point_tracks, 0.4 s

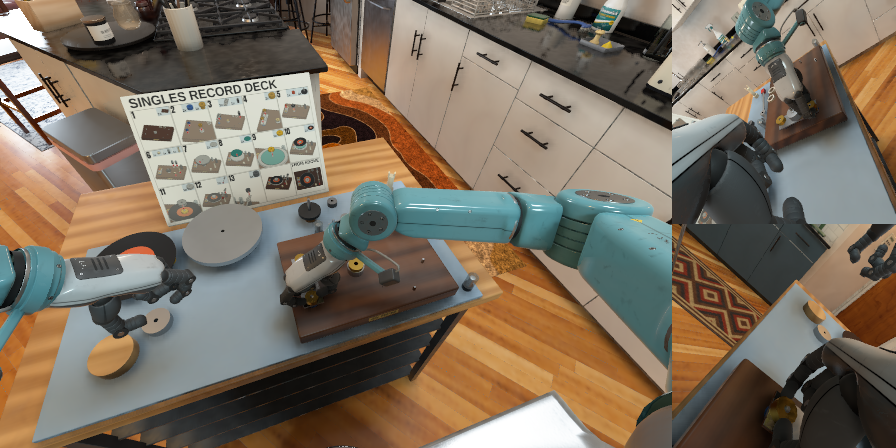R -44 140 545, 0 67 75, -97 18 -16, 9, tips 11 30 107, 19 64 108, 6 44 63. L -242 122 410, -1 66 75, -74 51 -45, 19, tips 17 -23 106, 17 -70 108, 6 -44 74. Base. Head -18 49. Camera 562, 0 -66 -75
0: (306.1, 262.2, 0.456)
1: (318.6, 297.4, 0.548)
2: (303.2, 301.0, 0.543)
3: (0.011, 0.030, 0.107)
4: (0.019, 0.064, 0.108)
5: (0.006, 0.044, 0.063)
10: (111.6, 262.9, 0.319)
11: (146.1, 320.3, 0.401)
12: (174.1, 302.4, 0.418)
13: (0.017, -0.023, 0.106)
14: (0.017, -0.070, 0.108)
15: (0.006, -0.044, 0.074)
base: (0.000, 0.000, 0.000)
head: (-0.310, 0.848)

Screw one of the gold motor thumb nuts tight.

0: (306.3, 260.6, 0.459)
1: (316.5, 297.0, 0.549)
2: (305.7, 297.7, 0.548)
3: (0.022, 0.051, 0.095)
4: (0.022, 0.042, 0.095)
5: (0.006, 0.045, 0.063)
10: (111.8, 262.5, 0.320)
11: (146.2, 320.0, 0.402)
12: (174.2, 302.0, 0.419)
14: (0.017, -0.071, 0.108)
